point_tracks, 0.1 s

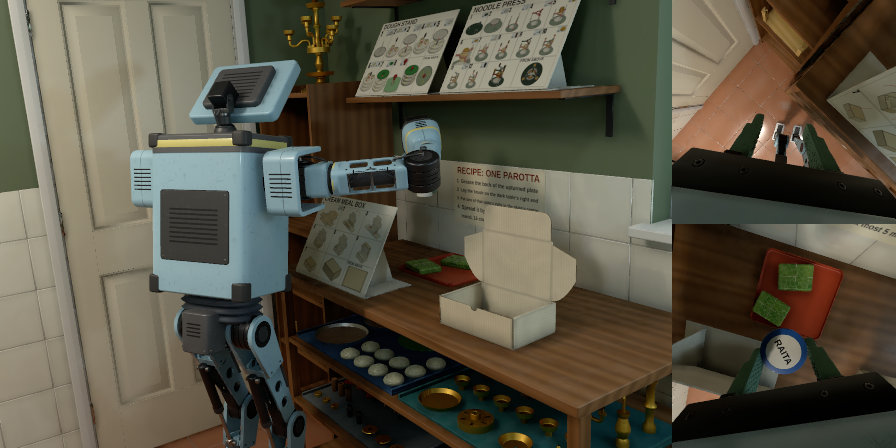R 284 -114 2043, 16 90 40, 88 5 -47, 58. L -305 -21 2264, 18 89 42, 88 4 -47, 55. Base. Camera 650, -7 -97 -21
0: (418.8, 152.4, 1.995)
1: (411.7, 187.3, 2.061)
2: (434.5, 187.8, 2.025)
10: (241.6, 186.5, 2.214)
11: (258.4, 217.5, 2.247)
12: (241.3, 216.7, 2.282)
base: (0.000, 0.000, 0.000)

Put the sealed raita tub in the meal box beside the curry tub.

0: (418.6, 152.4, 1.996)
1: (412.7, 187.4, 2.060)
2: (432.9, 187.8, 2.028)
10: (241.4, 186.5, 2.214)
11: (258.3, 217.5, 2.247)
12: (241.1, 216.7, 2.282)
base: (-0.010, -0.012, -0.092)
